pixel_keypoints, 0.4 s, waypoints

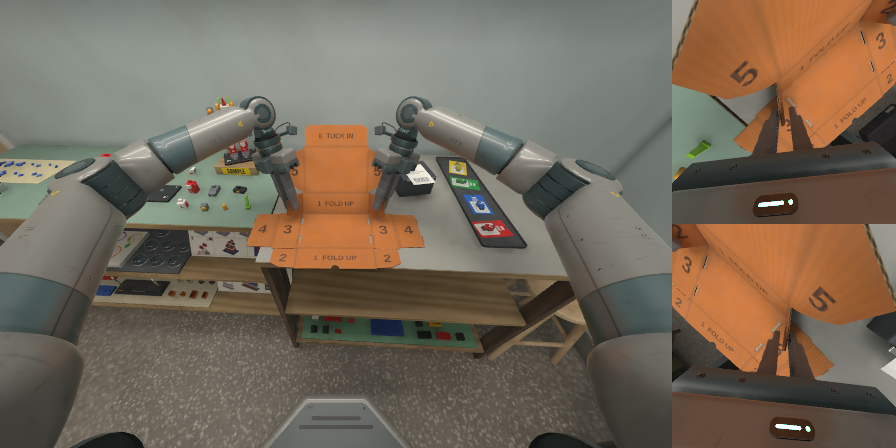R 133 -58 683, -22 80 55, 82 -16 55, 16. L -135 -58 683, 21 80 55, 82 16 -55, 19. Base. Head 0 45. Camera 499, 0 -70 -71

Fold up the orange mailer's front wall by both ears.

R556412494535469484551466506 L441412494463469485448466504 B500500500
